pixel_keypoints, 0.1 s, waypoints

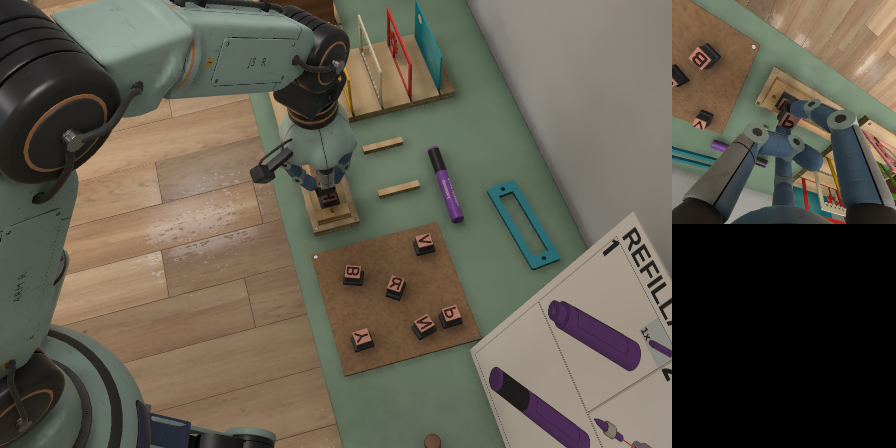R -16 -54 1068, 7 52 85, -26 -81 52, 26, tips 0 28 102, 15 8 147, -16 8 147. Base. Camera 963, -7 -51 -86

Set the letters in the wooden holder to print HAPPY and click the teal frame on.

R476324529488422531481395523t500500500i491499496m509499496 B500500500
